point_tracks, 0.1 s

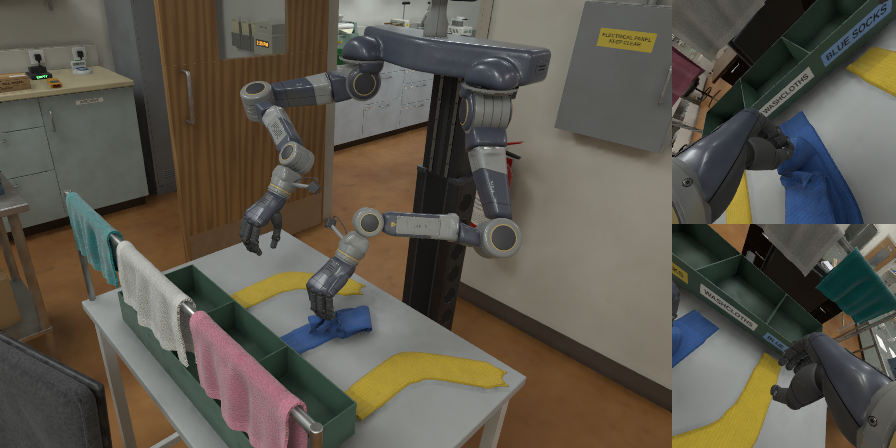R -178 58 1258, -4 89 46, -73 29 -62, 33, tips 15 23 124, 21 70 125, 4 71 125, -13 71 122, -28 73 109. L -34 203 1170, -4 89 46, 78 -26 57, 0, tips 16 -45 124, 22 -51 126, 3 -48 126, -13 -47 122, -27 -49 109. Base. Camera 794, 4 -89 -46
0: (263.2, 202.9, 1.203)
1: (273.0, 242.6, 1.275)
2: (256.0, 249.2, 1.242)
3: (0.015, 0.023, 0.124)
4: (0.021, 0.070, 0.125)
5: (0.004, 0.071, 0.125)
6: (-0.013, 0.071, 0.122)
7: (-0.028, 0.073, 0.109)
10: (322.1, 266.1, 1.115)
11: (324.1, 307.9, 1.176)
12: (317.3, 311.0, 1.164)
13: (0.016, -0.045, 0.124)
14: (0.022, -0.051, 0.126)
15: (0.003, -0.048, 0.126)
16: (-0.013, -0.047, 0.122)
17: (-0.027, -0.049, 0.109)
base: (0.000, 0.000, 0.000)

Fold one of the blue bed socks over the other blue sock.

0: (263.1, 202.9, 1.203)
1: (272.9, 242.6, 1.275)
2: (255.9, 249.3, 1.242)
4: (0.021, 0.071, 0.125)
7: (-0.027, 0.073, 0.109)
10: (328.7, 263.4, 1.127)
11: (330.4, 304.8, 1.188)
12: (323.8, 307.8, 1.177)
13: (0.017, -0.066, 0.115)
14: (0.020, -0.038, 0.121)
15: (0.005, -0.040, 0.122)
